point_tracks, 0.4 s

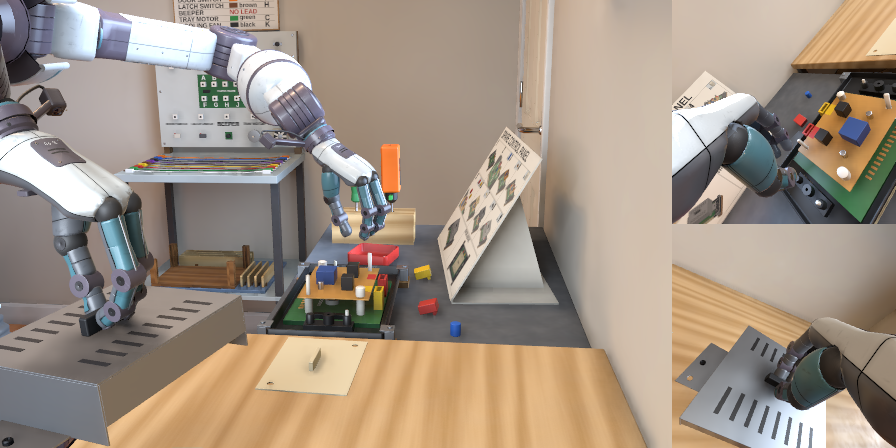R -218 74 712, 9 97 23, 87 4 -50, 4, tips 21 48 153, 33 71 154, 9 73 154. L 38 7 1414, 14 95 27, -81 -4 58, 25, tips 22 -36 153, 33 -82 154, 9 -81 154. Base. Camera 448, -2 -97 -25
0: (82.5, 176.2, 0.684)
1: (94.4, 300.5, 0.718)
2: (112.5, 302.8, 0.706)
3: (0.021, 0.048, 0.153)
4: (0.033, 0.071, 0.154)
5: (0.009, 0.073, 0.154)
10: (346.8, 164.0, 1.382)
11: (345.5, 226.1, 1.427)
12: (365.6, 227.2, 1.401)
13: (0.022, -0.036, 0.153)
14: (0.033, -0.082, 0.154)
15: (0.009, -0.081, 0.154)
base: (0.000, 0.000, 0.000)

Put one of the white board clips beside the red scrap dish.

0: (82.4, 175.1, 0.684)
1: (95.8, 299.7, 0.717)
2: (111.0, 301.6, 0.707)
3: (0.027, 0.077, 0.141)
4: (0.030, 0.053, 0.146)
5: (0.008, 0.061, 0.149)
10: (326.2, 159.0, 1.359)
11: (319.3, 223.4, 1.397)
12: (345.1, 223.3, 1.382)
13: (0.021, -0.033, 0.153)
14: (0.033, -0.083, 0.155)
15: (0.009, -0.083, 0.155)
